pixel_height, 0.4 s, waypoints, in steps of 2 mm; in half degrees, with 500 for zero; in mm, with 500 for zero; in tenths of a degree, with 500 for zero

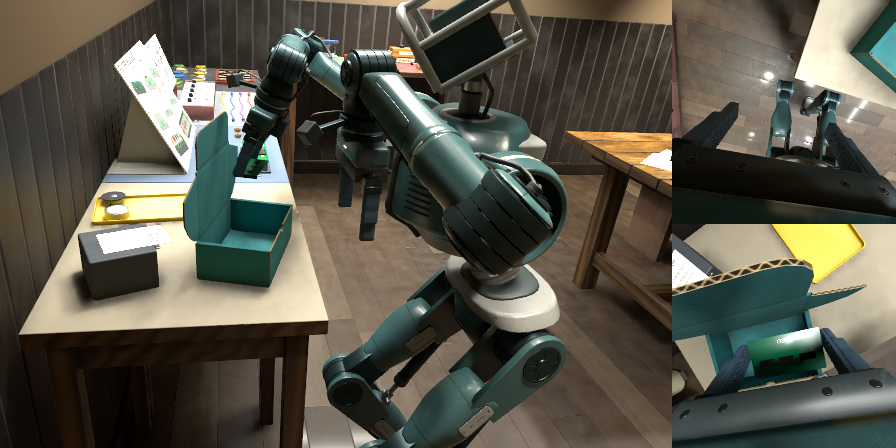R -151 362 1038, -36 93 4, 13 0 99, 89. L 53 336 756, 0 100 0, -24 0 97, 110. Base. Camera 1360, 3 42 91, 100 -7 0

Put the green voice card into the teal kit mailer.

R223216456500498500490 L354214512500500500500 B500500500
